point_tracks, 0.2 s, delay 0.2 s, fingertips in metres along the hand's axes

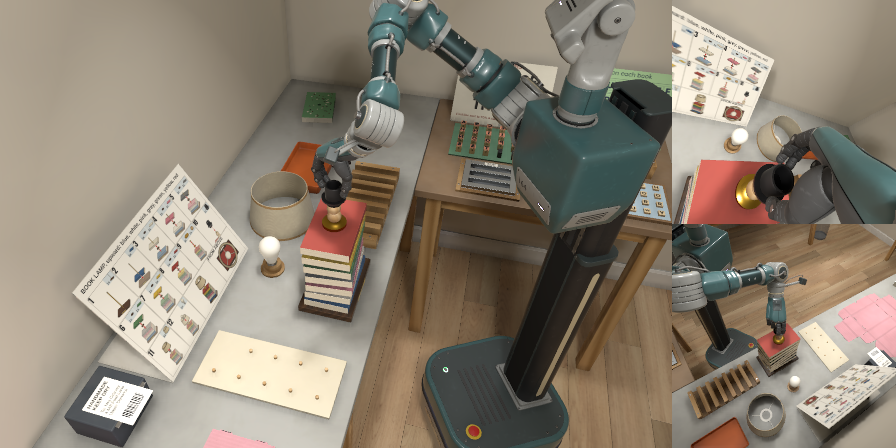R -4 -80 1126, 2 72 69, -71 -48 52, 41, tips 15 19 124, 24 75 125, 6 75 125, -10 40 66, -22 39 59. Base. Camera 1054, -1 -72 -69
0: (331.4, 138.4, 1.044)
1: (343.2, 191.9, 1.110)
2: (322.8, 179.2, 1.142)
3 thumb: (0.015, 0.019, 0.124)
4 index: (0.024, 0.075, 0.125)
5 middle: (0.006, 0.075, 0.125)
6 ring: (-0.010, 0.040, 0.066)
7 little: (-0.022, 0.039, 0.059)
base: (0.000, 0.000, 0.000)

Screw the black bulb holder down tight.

0: (330.1, 138.3, 1.044)
1: (340.6, 191.0, 1.113)
2: (323.1, 180.1, 1.141)
3 thumb: (0.015, 0.024, 0.124)
4 index: (0.024, 0.070, 0.125)
5 middle: (0.006, 0.071, 0.125)
